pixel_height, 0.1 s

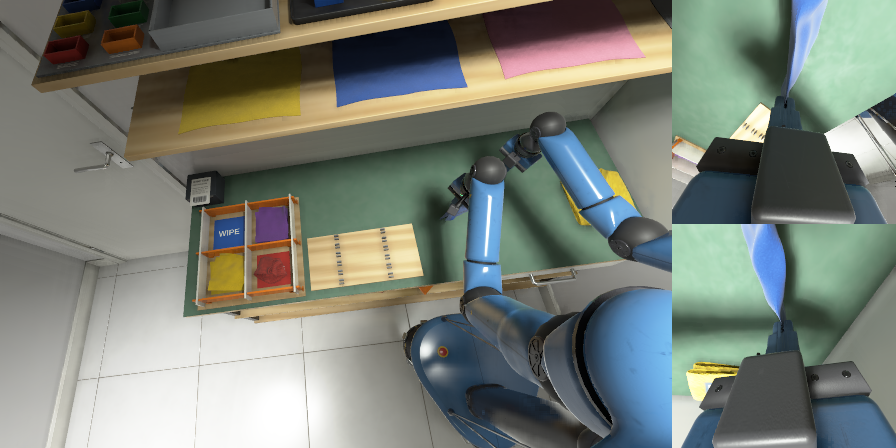R 441 897 539, -7 99 10, -58 -12 80, 3. L 275 895 419, -8 99 10, 58 12 -80, 3. Base. Camera 1044, -10 92 38, 99 11 0

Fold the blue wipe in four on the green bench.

R492161145503486504501 L450202146504486503499 B500500500
